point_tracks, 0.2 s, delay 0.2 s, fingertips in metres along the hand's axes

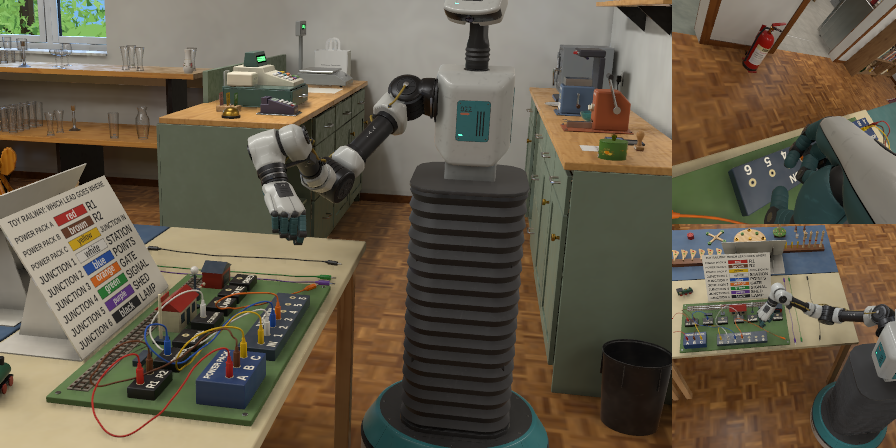R -98 44 1747, -2 96 28, 48 26 -84, 11, tips 18 29 107, 17 66 108, 7 43 74, -10 40 66, -21 39 60. Base. Camera 1416, 2 -96 -26
0: (290.9, 190.1, 1.714)
1: (287.4, 241.3, 1.760)
2: (293.5, 245.2, 1.735)
3 thumb: (0.018, 0.029, 0.107)
4 index: (0.017, 0.066, 0.108)
5 middle: (0.007, 0.043, 0.074)
6 ring: (-0.010, 0.040, 0.066)
7 little: (-0.021, 0.039, 0.060)
base: (0.000, 0.000, 0.000)

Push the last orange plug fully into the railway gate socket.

0: (272.7, 191.8, 1.735)
1: (284.7, 238.1, 1.796)
2: (290.8, 241.7, 1.770)
